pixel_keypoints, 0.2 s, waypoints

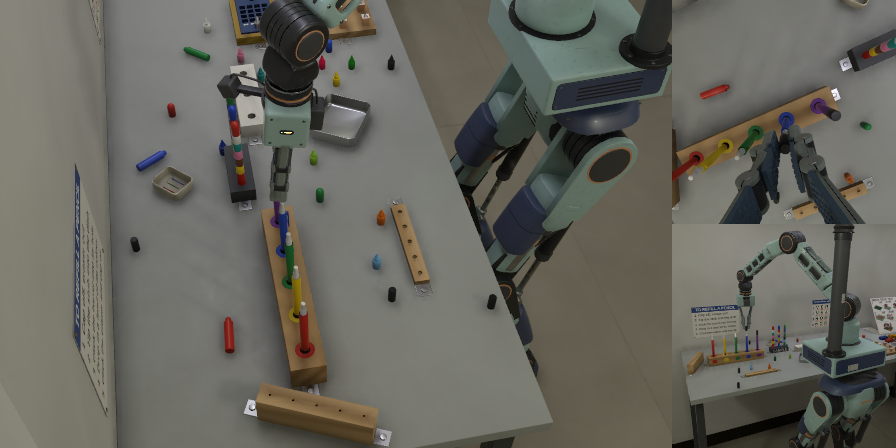R -85 -59 1282, -12 65 75, -4 -76 65, 12. Base. Camera 1921, 0 -65 -76

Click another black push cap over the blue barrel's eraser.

R448355503442449506442435499 B500500500
